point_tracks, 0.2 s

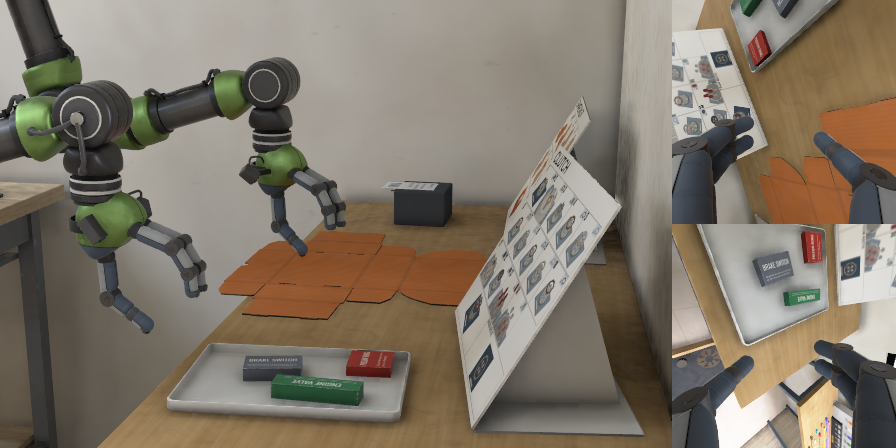R -198 92 1157, 60 80 2, 76 -55 -35, 65, tips 0 -42 146, 12 41 146, -12 41 146. L -30 13 1473, 49 85 -20, -60 49 63, 65, tips 0 42 145, 12 -41 147, -12 -41 147. Base. Camera 1367, -1 -97 -23
0: (105.3, 219.2, 1.154)
1: (141.8, 319.6, 1.172)
2: (192.3, 281.4, 1.142)
3: (0.000, -0.042, 0.146)
4: (0.012, 0.041, 0.146)
5: (-0.012, 0.041, 0.146)
10: (277.1, 164.6, 1.497)
11: (298.9, 245.2, 1.500)
12: (332.1, 217.5, 1.446)
13: (0.000, 0.042, 0.145)
14: (0.012, -0.041, 0.147)
15: (-0.012, -0.041, 0.147)
base: (0.000, 0.000, 0.000)

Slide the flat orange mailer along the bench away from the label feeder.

0: (105.5, 219.4, 1.154)
1: (141.7, 320.0, 1.172)
2: (192.6, 281.5, 1.142)
3: (0.000, -0.041, 0.145)
4: (0.012, 0.041, 0.147)
5: (-0.012, 0.041, 0.147)
10: (277.3, 164.8, 1.497)
11: (298.9, 245.4, 1.500)
12: (332.4, 217.5, 1.446)
13: (0.000, 0.042, 0.146)
14: (0.012, -0.040, 0.146)
15: (-0.012, -0.040, 0.146)
base: (0.004, 0.023, 0.019)
